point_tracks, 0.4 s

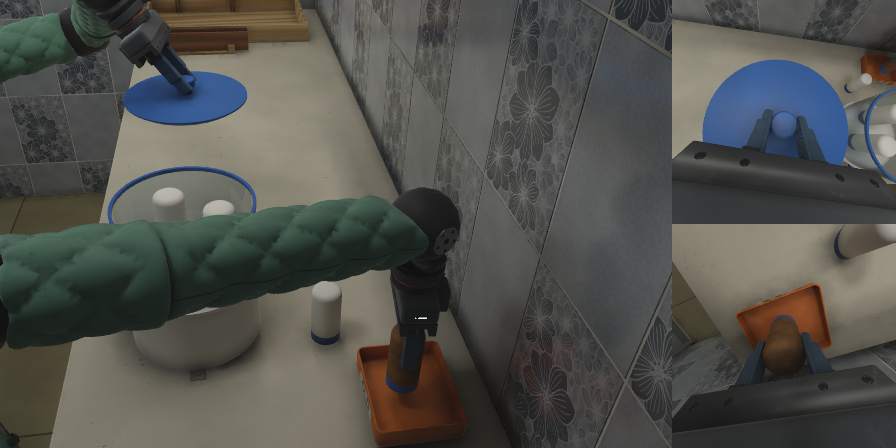R 98 169 893, -3 81 58, -4 -58 81, 47. L -262 -247 1118, 56 66 50, 3 59 -81, 33. Base. Camera 769, 3 -81 -58
0: (414.5, 278.8, 0.823)
1: (408.6, 362.7, 0.866)
2: (402.3, 327.5, 0.920)
10: (135.5, 25.4, 1.058)
11: (182.2, 87.7, 1.097)
12: (187.0, 75.3, 1.139)
base: (0.000, 0.000, 0.000)

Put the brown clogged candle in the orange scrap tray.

0: (412.1, 300.1, 0.843)
1: (405.9, 377.8, 0.890)
2: (400.8, 347.4, 0.936)
10: (135.7, 25.4, 1.058)
11: (184.0, 83.8, 1.110)
12: (185.8, 79.0, 1.126)
